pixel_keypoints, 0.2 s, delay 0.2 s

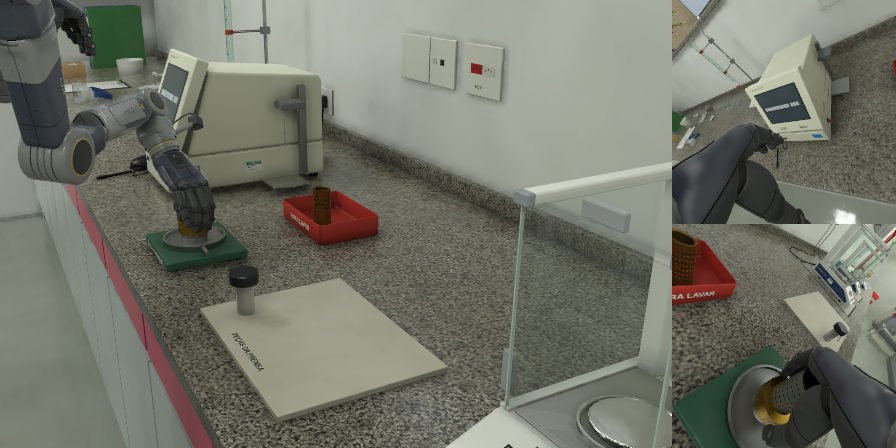R -283 -9 1429, 0 94 35, 74 23 -64, 64, tips 15 7 124, 21 86 125, 3 86 125, -12 87 122, -28 88 109. L -560 -360 1517, 1 94 34, -48 31 -82, 96, tips 15 12 123, 21 -106 124, 4 -106 125, -13 -107 122, -28 -104 102. Base. Camera 550, -1 -94 -35

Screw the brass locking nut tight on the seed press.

R353404501337493477378490523t500500500m501500500r500500500l500501500 L227156500 B500500500
